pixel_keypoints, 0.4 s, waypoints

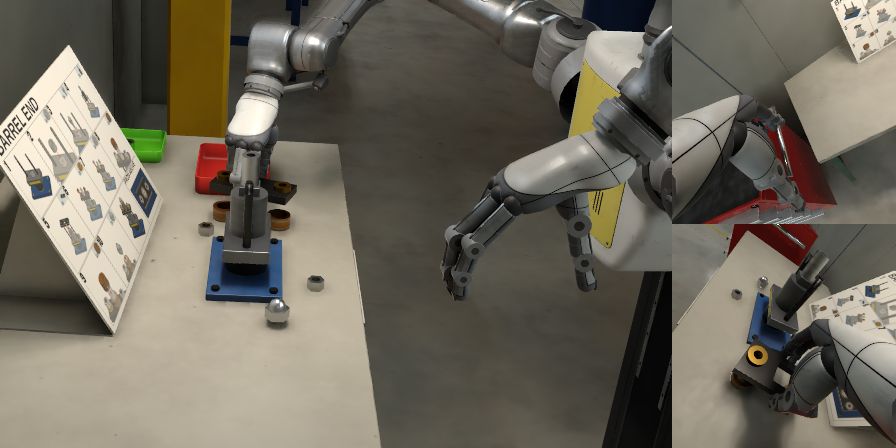R -134 -61 1645, -8 89 44, -30 40 -87, 50, tips 13 17 134, 26 83 135, 7 83 135, -11 47 60. L 167 45 911, -8 89 44, 99 1 15, 104, tips 9 10 133, 25 -112 135, 7 -113 135, -11 -113 131. Base. Camera 750, 8 -89 -44

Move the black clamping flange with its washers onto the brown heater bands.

R421358505423449502413470509t502529493i499485497m499485496r500500500 L705391500 B500500500
